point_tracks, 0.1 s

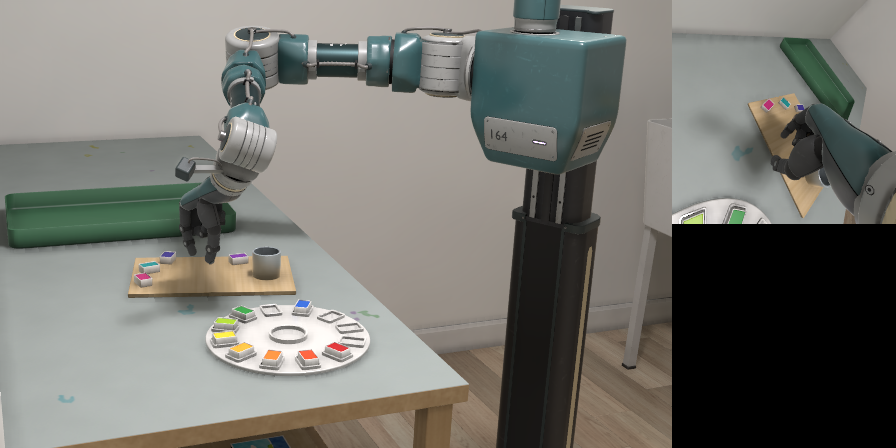R -220 45 1552, -3 95 30, -68 -24 69, 19, tips 15 23 124, 15 71 125, 6 43 74, -10 40 66, -22 39 59. Base. Camera 601, 3 -95 -30
0: (199.0, 179.2, 1.516)
1: (206.9, 253.8, 1.539)
2: (193.0, 247.6, 1.566)
3: (0.015, 0.023, 0.124)
4: (0.015, 0.071, 0.125)
5: (0.006, 0.043, 0.074)
6: (-0.010, 0.040, 0.066)
7: (-0.022, 0.039, 0.059)
base: (0.000, 0.000, 0.000)

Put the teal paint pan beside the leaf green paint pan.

0: (176.6, 171.5, 1.558)
1: (184.5, 244.4, 1.580)
2: (171.9, 237.8, 1.609)
3: (0.015, 0.022, 0.125)
4: (0.015, 0.072, 0.126)
7: (-0.021, 0.039, 0.060)
